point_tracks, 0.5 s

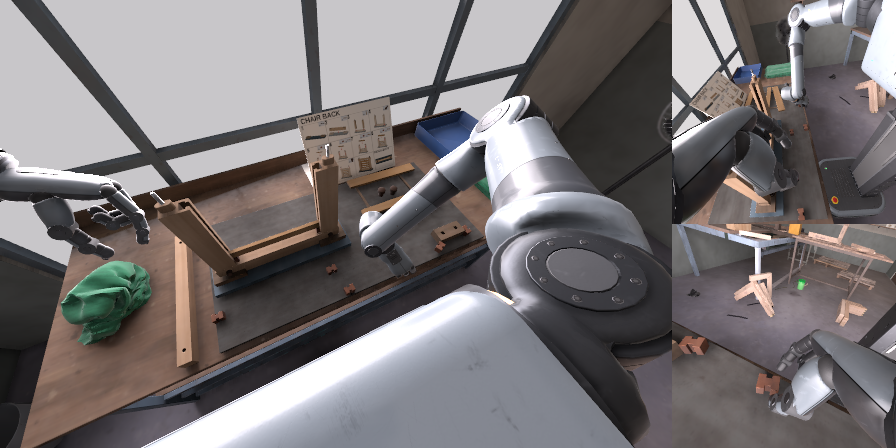R 226 135 757, 31 29 91, 49 77 -41, 21, tips 17 21 124, 26 71 125, 6 44 75, -13 40 67. L -330 27 347, 22 83 51, -76 48 -44, 18, tips 17 -22 123, 26 -70 125, 6 -44 75, -13 -41 67. Base. Head -24 55. Camera 742, 0 -57 -82
0: (400.4, 257.6, 0.648)
1: (398.4, 257.8, 0.766)
2: (405.7, 267.9, 0.749)
3: (0.017, 0.021, 0.124)
4: (0.026, 0.071, 0.125)
5: (0.006, 0.044, 0.075)
6: (-0.013, 0.040, 0.067)
10: (55.2, 166.2, 0.286)
11: (107.3, 246.9, 0.339)
12: (136.2, 234.5, 0.355)
13: (0.017, -0.022, 0.123)
14: (0.026, -0.070, 0.125)
15: (0.006, -0.044, 0.075)
16: (-0.013, -0.041, 0.067)
base: (0.000, 0.000, 0.000)
head: (-0.418, 0.960)

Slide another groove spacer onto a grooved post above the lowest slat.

0: (399.7, 259.1, 0.661)
1: (397.7, 259.0, 0.778)
2: (404.9, 269.0, 0.761)
5: (0.006, 0.044, 0.076)
6: (-0.013, 0.039, 0.067)
10: (55.0, 166.3, 0.285)
11: (107.0, 247.1, 0.338)
12: (136.2, 234.5, 0.355)
14: (0.025, -0.069, 0.125)
16: (-0.013, -0.041, 0.066)
